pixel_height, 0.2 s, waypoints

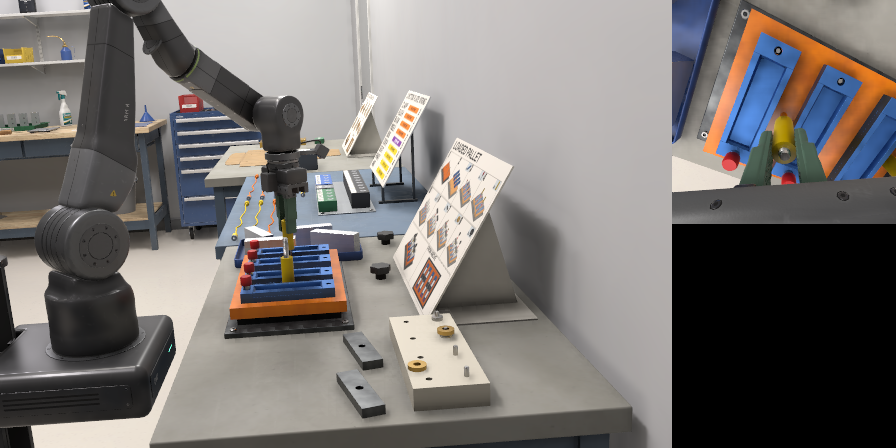R -117 331 1416, 0 100 -1, 54 -1 -84, 20. Base. Camera 454, -1 23 97, 100 6 0

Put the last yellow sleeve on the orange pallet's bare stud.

R287236101500500500490 B500500500
